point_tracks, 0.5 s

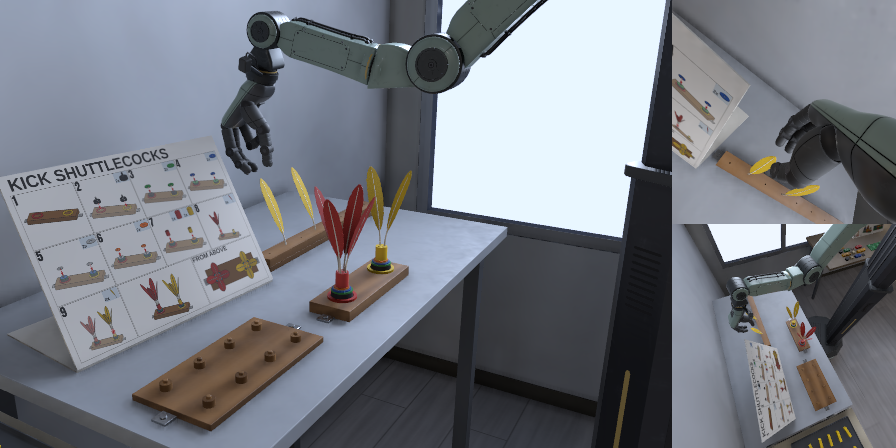R -162 -128 1366, 33 94 11, -80 22 56, 28, tips 20 32 149, 31 79 150, 8 79 150, -13 48 80. Base. Camera 1344, 1 -95 -31
0: (236.1, 104.8, 1.353)
1: (264.9, 157.6, 1.353)
2: (247.8, 163.9, 1.379)
3: (0.020, 0.032, 0.149)
4: (0.031, 0.079, 0.150)
5: (0.008, 0.079, 0.150)
6: (-0.013, 0.048, 0.080)
base: (0.000, 0.000, 0.000)

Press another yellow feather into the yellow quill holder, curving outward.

0: (247.5, 139.9, 1.360)
1: (275.9, 192.6, 1.361)
2: (258.4, 198.0, 1.387)
